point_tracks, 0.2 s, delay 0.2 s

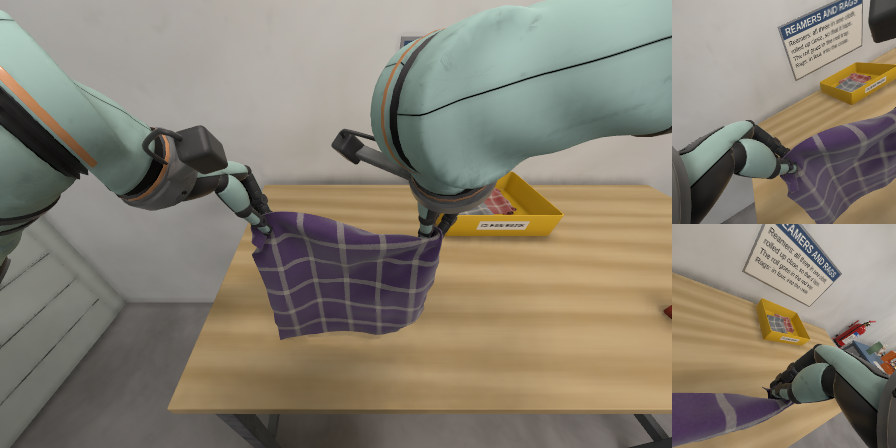R 116 16 314, -6 73 68, 73 -43 53, 0, tips 13 38 105, 18 43 106, 4 39 106. L -89 3 304, 37 71 59, 0 64 -77, 0, tips 14 -38 105, 19 -45 106, 3 -38 106. Base. Head 0 30. Camera 490, 0 -77 -64
0: (465.2, 147.6, 0.232)
1: (421.2, 238.8, 0.309)
2: (429.6, 231.7, 0.319)
3: (0.013, 0.038, 0.105)
4: (0.018, 0.043, 0.106)
5: (0.004, 0.039, 0.106)
10: (194.2, 136.1, 0.233)
11: (261.4, 230.4, 0.296)
12: (265.0, 220.1, 0.311)
13: (0.014, -0.038, 0.105)
14: (0.019, -0.045, 0.106)
15: (0.003, -0.038, 0.106)
base: (0.000, 0.000, 0.000)
head: (0.001, 0.522)

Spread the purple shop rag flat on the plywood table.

0: (482.0, 160.3, 0.230)
1: (434.7, 248.4, 0.308)
2: (444.9, 242.0, 0.317)
3: (0.017, 0.066, 0.089)
4: (0.015, 0.023, 0.096)
5: (0.004, 0.029, 0.099)
10: (207.8, 144.3, 0.228)
11: (273.1, 238.7, 0.291)
12: (276.3, 227.5, 0.306)
13: (0.016, -0.067, 0.090)
14: (0.015, -0.023, 0.096)
15: (0.005, -0.028, 0.100)
head: (0.001, 0.520)
